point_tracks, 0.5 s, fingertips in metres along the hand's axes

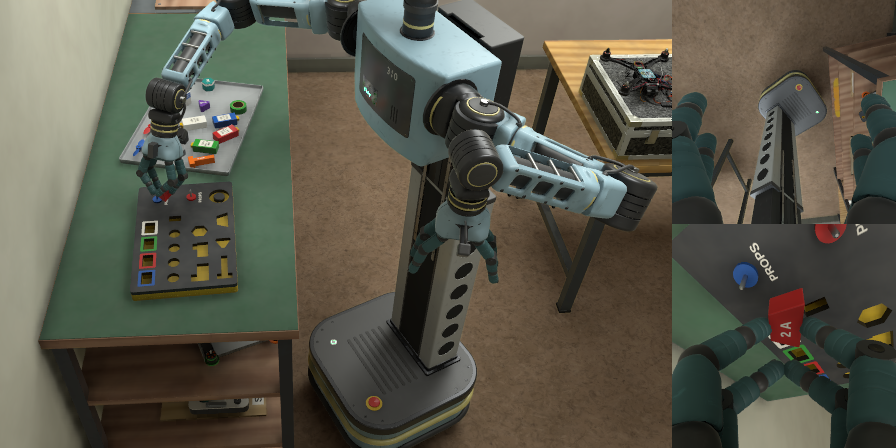R -401 -80 1644, -16 89 42, 93 28 -23, 19, tips 19 -16 131, 19 19 131, -19 7 127, -19 -7 127. L 196 65 1196, -3 72 70, -99 -12 9, 112, tips 19 66 131, 19 -66 131, -19 -66 131, -19 66 131. Base. Camera 2046, 3 -72 -70
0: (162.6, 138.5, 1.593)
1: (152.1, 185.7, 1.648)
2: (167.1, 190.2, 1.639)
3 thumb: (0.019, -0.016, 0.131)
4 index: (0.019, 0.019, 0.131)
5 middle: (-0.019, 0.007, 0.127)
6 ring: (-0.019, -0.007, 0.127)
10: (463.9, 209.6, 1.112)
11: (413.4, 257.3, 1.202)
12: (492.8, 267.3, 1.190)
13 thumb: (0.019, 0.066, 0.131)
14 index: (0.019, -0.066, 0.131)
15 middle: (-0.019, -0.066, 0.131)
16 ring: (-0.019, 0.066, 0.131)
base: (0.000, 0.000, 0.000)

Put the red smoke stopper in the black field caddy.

0: (213.6, 156.8, 1.581)
1: (212.5, 207.3, 1.629)
2: (223.4, 206.7, 1.632)
3 thumb: (0.019, -0.007, 0.128)
4 index: (0.019, 0.004, 0.126)
5 middle: (-0.019, 0.005, 0.126)
6 ring: (-0.019, -0.005, 0.126)
10: (463.9, 209.6, 1.113)
11: (413.4, 257.3, 1.202)
12: (492.8, 267.3, 1.190)
